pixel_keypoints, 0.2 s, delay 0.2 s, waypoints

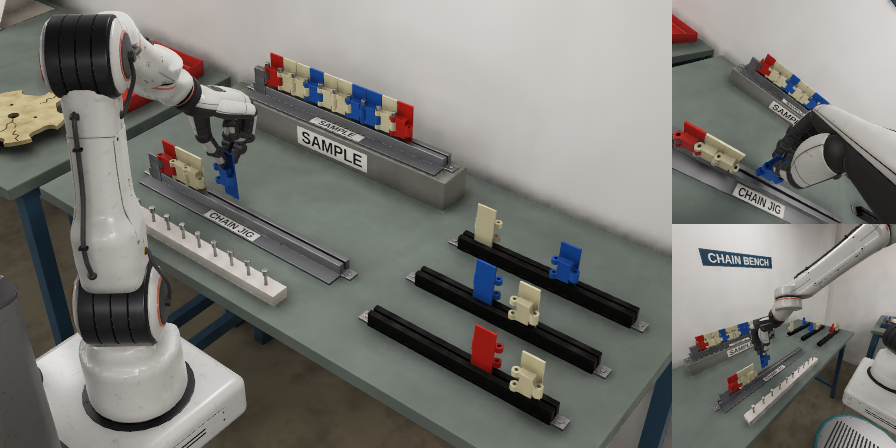R -217 -136 1793, 7 77 63, 68 -50 54, 0, tips 22 56 176, 33 76 178, 10 76 178, -14 60 80, -31 59 72. Base. Camera 1097, -2 -80 -60

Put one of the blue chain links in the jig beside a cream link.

R369319507375400506382393506t501513496i499496498m499493497r500500500l501499500 B500500500
